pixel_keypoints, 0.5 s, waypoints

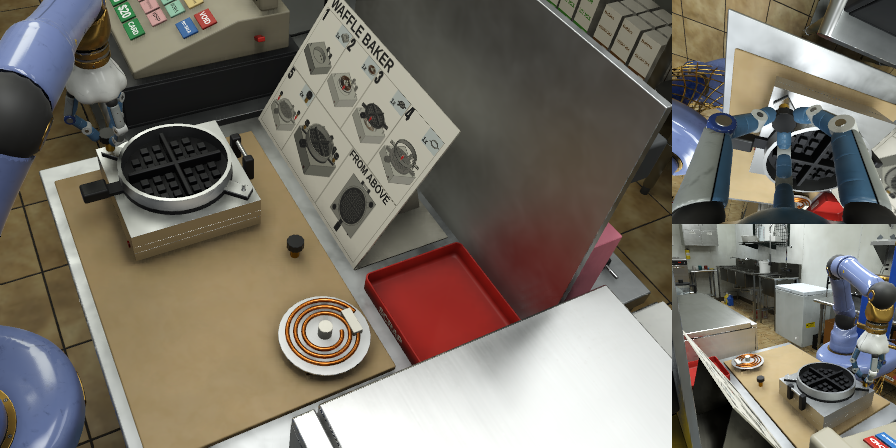R -386 -154 1183, -8 67 74, 96 -14 23, 22, tips 0 -19 145, 16 11 145, -17 10 145. Base. Camera 938, 8 -66 -74

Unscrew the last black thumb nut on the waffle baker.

R259274499266376489277348509t500532477i461475462m540477462 B500500500
